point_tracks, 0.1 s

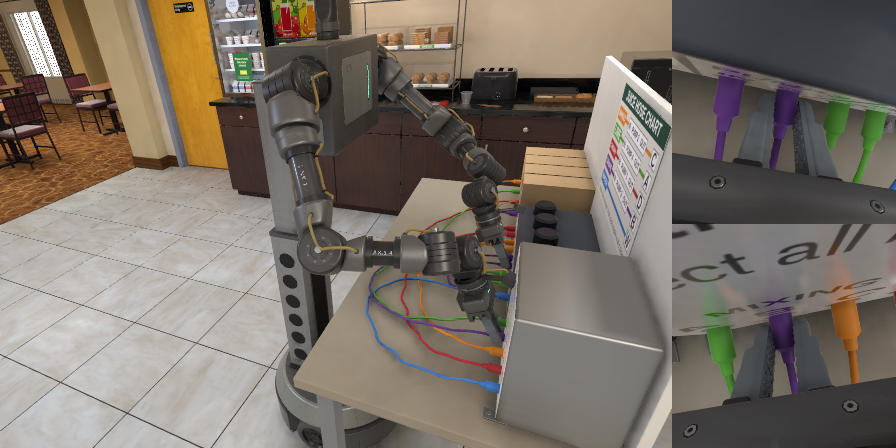R 357 244 881, 45 87 18, -41 39 -83, 17. L 477 108 1114, 37 93 6, -41 22 -88, 17. Base. Camera 715, -7 -88 -47
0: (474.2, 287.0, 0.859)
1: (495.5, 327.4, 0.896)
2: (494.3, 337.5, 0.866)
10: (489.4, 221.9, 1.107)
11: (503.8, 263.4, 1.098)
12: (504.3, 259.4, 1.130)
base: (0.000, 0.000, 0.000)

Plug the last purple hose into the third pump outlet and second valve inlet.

0: (473.9, 286.7, 0.858)
1: (495.1, 329.3, 0.889)
2: (494.5, 334.9, 0.872)
10: (488.8, 221.8, 1.108)
11: (503.4, 262.3, 1.106)
12: (503.7, 260.1, 1.124)
